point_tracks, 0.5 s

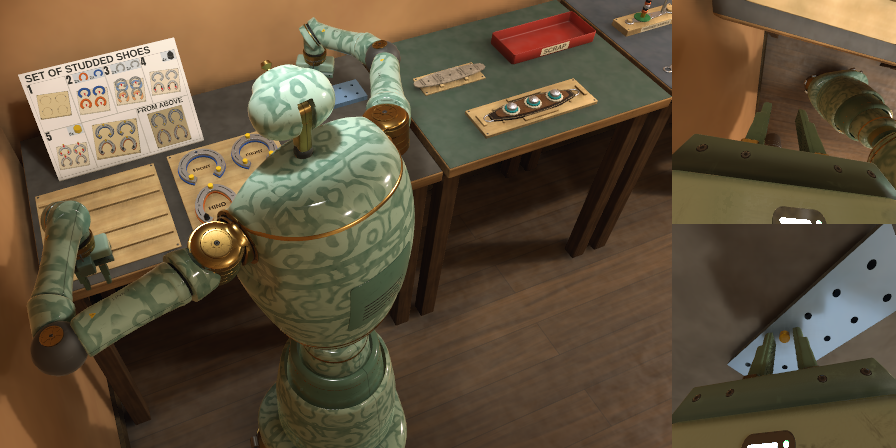R -62 -414 2015, 1 64 77, 99 9 -8, 26. L -533 126 1438, 2 64 77, 92 -30 23, 35. Base. Camera 1303, -1 -64 -77
0: (314.0, 58.5, 1.923)
1: (308.0, 90.1, 2.017)
2: (322.4, 91.1, 2.013)
10: (79.0, 246.7, 1.346)
11: (108.6, 275.7, 1.444)
12: (83.8, 283.6, 1.432)
base: (0.000, 0.000, 0.000)

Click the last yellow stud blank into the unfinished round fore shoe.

0: (314.1, 58.7, 1.923)
1: (312.2, 90.5, 2.016)
2: (318.5, 91.0, 2.014)
10: (79.0, 246.7, 1.346)
11: (108.6, 275.7, 1.444)
12: (83.8, 283.7, 1.432)
